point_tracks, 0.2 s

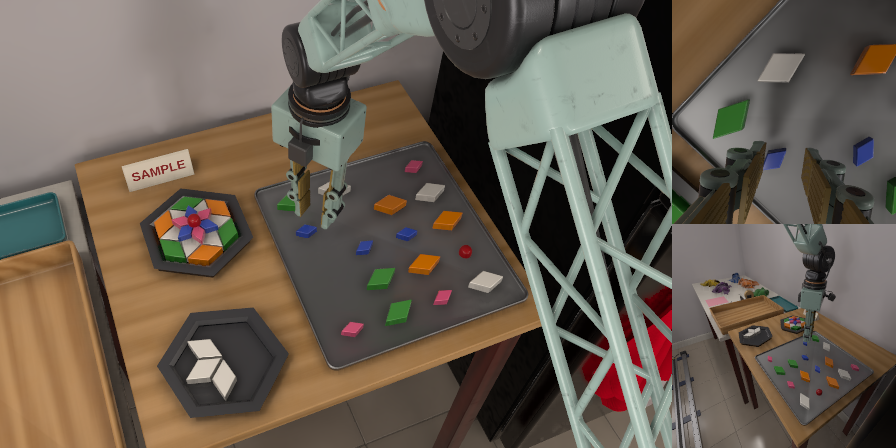R -35 -28 1199, -4 60 80, 86 43 -28, 40. Camera 1026, 4 -59 -81
0: (316.4, 159.5, 1.104)
1: (300.1, 199.2, 1.208)
2: (329.7, 213.9, 1.191)

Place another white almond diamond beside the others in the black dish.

0: (327.7, 141.2, 1.132)
1: (312.9, 178.9, 1.239)
2: (338.7, 196.3, 1.218)
